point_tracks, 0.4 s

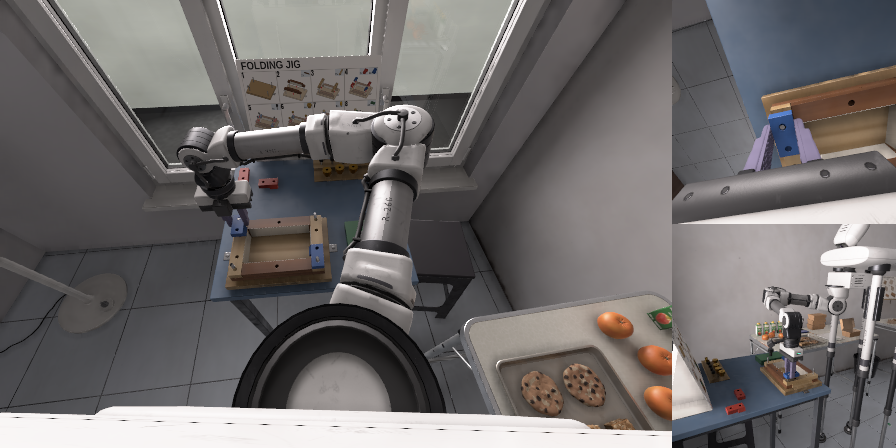R -252 -8 666, 0 57 82, 100 -7 5, 29. Base. Head 1 55. Camera 620, 0 -58 -82
0: (220.2, 187.8, 0.567)
1: (227.4, 220.5, 0.664)
2: (246.7, 219.1, 0.667)
base: (0.000, 0.000, 0.000)
head: (0.022, 0.958)

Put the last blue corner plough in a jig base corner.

0: (220.8, 189.1, 0.571)
1: (230.7, 221.3, 0.668)
2: (244.4, 220.3, 0.670)
